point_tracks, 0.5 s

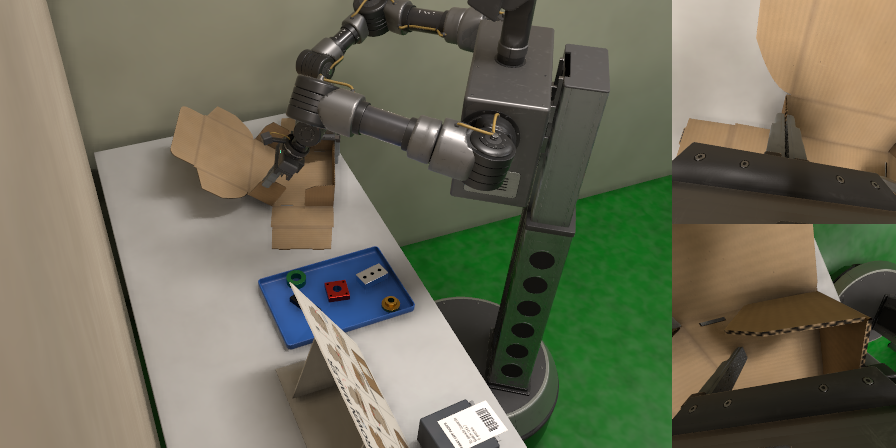R -60 -189 2212, -2 81 58, 100 2 0, 110. L -181 -112 2018, -57 61 56, -1 -68 73, 2. Base. Camera 1370, 1 -74 -68
0: (314.3, 120.5, 2.142)
1: (291.8, 157.2, 2.212)
2: (336.8, 157.9, 2.212)
10: (290.8, 150.7, 1.951)
11: (266.6, 178.1, 2.026)
12: (266.1, 183.3, 2.010)
base: (0.000, 0.000, 0.000)

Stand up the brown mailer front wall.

0: (313.0, 122.9, 2.149)
1: (292.2, 160.0, 2.220)
2: (337.1, 159.4, 2.217)
10: (317.0, 161.4, 1.976)
11: (290.8, 187.6, 2.049)
12: (290.5, 192.4, 2.034)
